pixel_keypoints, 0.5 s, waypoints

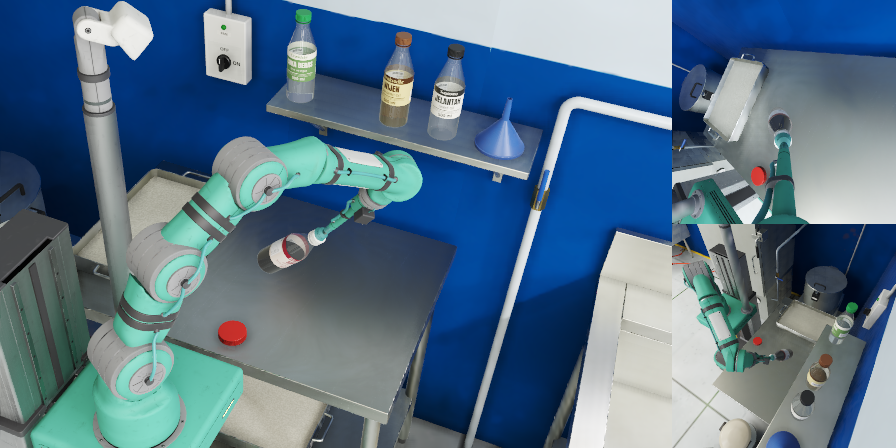R -38 28 1824, -53 41 74, 84 20 50, 0. Camera 1365, 6 -77 -64

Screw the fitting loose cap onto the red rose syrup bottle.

R508452484489505483497506481
